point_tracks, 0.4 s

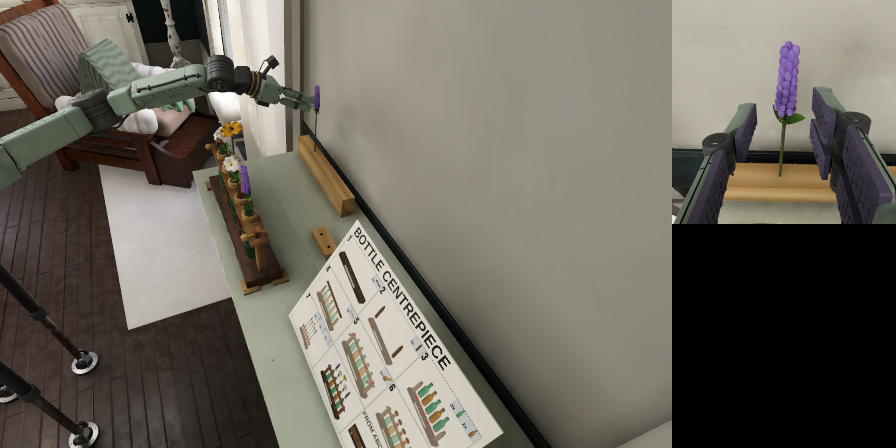R -96 -365 1105, 81 7 59, 43 63 -65, 42. Base. Camera 781, 6 -71 -70
0: (264.8, 86.9, 1.034)
1: (298.5, 94.0, 1.125)
2: (306.3, 102.8, 1.085)
base: (0.000, 0.000, 0.000)

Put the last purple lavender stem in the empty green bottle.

0: (272.8, 86.3, 1.041)
1: (305.6, 93.5, 1.132)
2: (313.6, 102.1, 1.091)
